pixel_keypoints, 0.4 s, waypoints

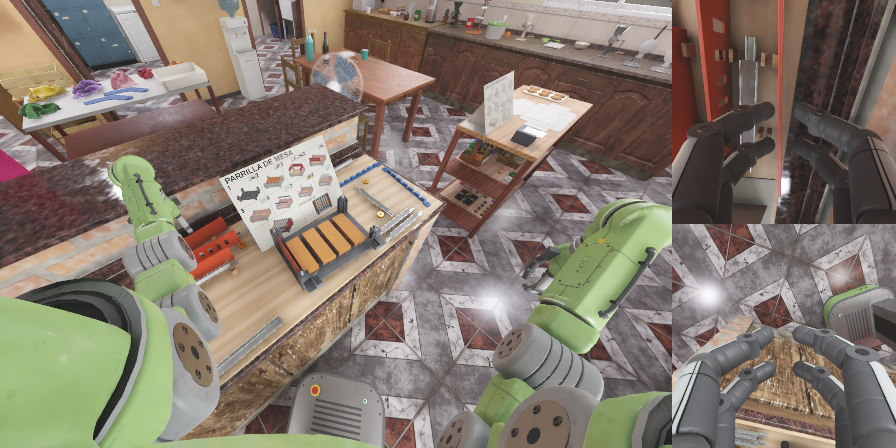R 522 157 587, 0 63 78, -49 68 -55, 16, tips 18 -16 147, 18 16 147, -18 16 147, -18 -16 147. L -542 23 790, 0 63 78, -71 -55 44, 16, tips 18 16 146, 18 -16 146, -18 -16 146, -18 16 147. Base. Camera 1669, 0 -63 -78

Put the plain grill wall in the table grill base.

R734554500697581496697594504i500500500m500500500r500500500 L327473500345503503351513497t500500500i500499500m500500500r500500499
